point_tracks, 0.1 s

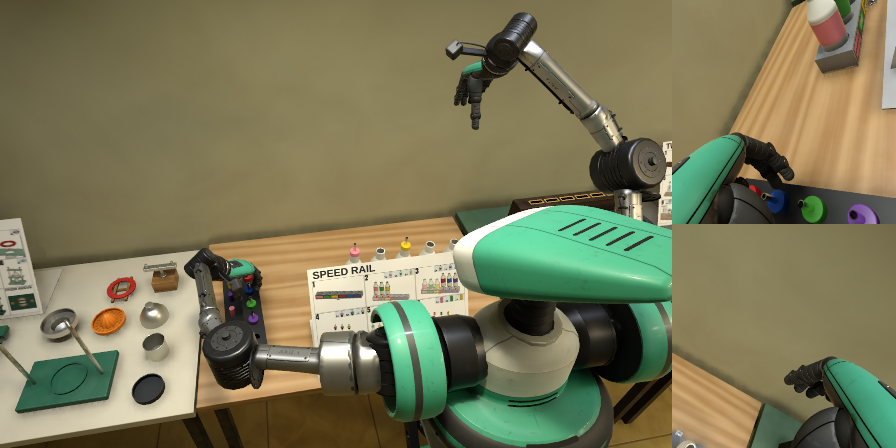R 297 -254 961, 1 75 66, -8 -65 75, 96, tips 15 -12 123, 21 106 124, 4 106 125, -13 107 122, -28 104 102. L -256 196 1227, 0 75 66, -62 52 -59, 44, tips 15 -17 124, 24 -76 126, 6 -76 125, -10 -41 66, -21 -39 60. Base. Camera 1049, 0 -75 -66
0: (477.6, 57.2, 0.882)
1: (474.5, 123.0, 0.917)
2: (458.7, 99.7, 1.004)
3: (0.015, -0.012, 0.123)
4: (0.021, 0.106, 0.124)
5: (0.004, 0.106, 0.125)
6: (-0.013, 0.107, 0.122)
7: (-0.028, 0.104, 0.102)
10: (240.3, 262.0, 1.148)
11: (238.2, 297.6, 1.208)
12: (254.6, 284.0, 1.246)
13: (0.015, -0.017, 0.124)
14: (0.024, -0.076, 0.126)
15: (0.006, -0.076, 0.125)
16: (-0.010, -0.041, 0.066)
17: (-0.021, -0.039, 0.060)
base: (0.000, 0.000, 0.000)

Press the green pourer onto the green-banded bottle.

0: (477.7, 57.3, 0.882)
1: (474.6, 123.1, 0.917)
2: (458.8, 99.7, 1.004)
10: (240.4, 261.9, 1.148)
11: (238.4, 297.5, 1.208)
12: (254.7, 283.9, 1.246)
13: (0.015, -0.018, 0.124)
16: (-0.010, -0.041, 0.065)
